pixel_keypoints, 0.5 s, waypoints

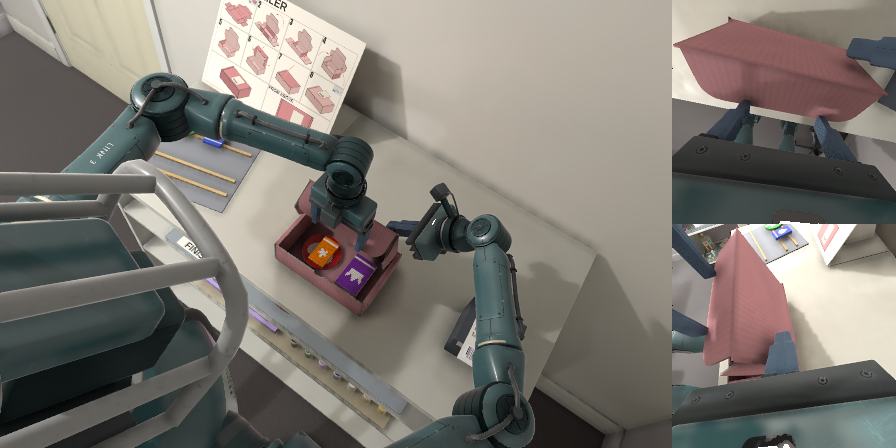R 118 7 961, -69 -7 72, 57 -67 48, 0. L 4 12 902, -8 51 86, 81 53 -24, 90. Base. Camera 968, 9 -52 -85

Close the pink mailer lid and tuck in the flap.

R593543498541537498546528498 L493502557513572550466524550
